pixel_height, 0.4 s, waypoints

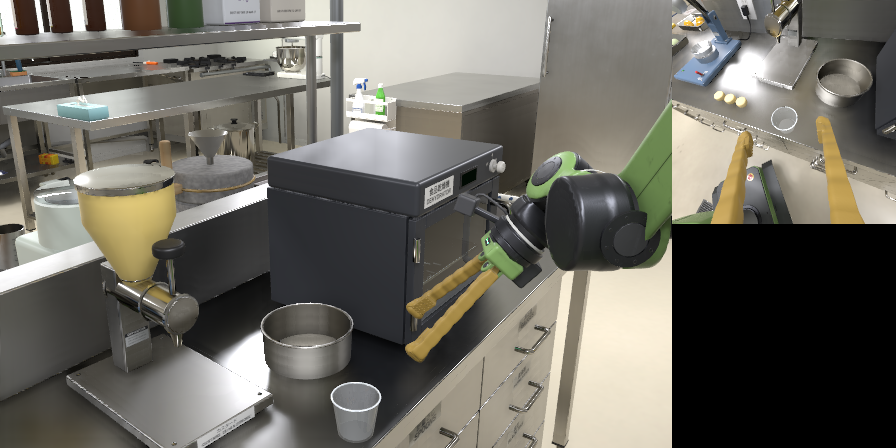R 104 411 754, -67 74 9, 11 -1 99, 96. Camera 577, 0 33 94, 100 0 0

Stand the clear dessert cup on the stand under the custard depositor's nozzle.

R389373098499502506500
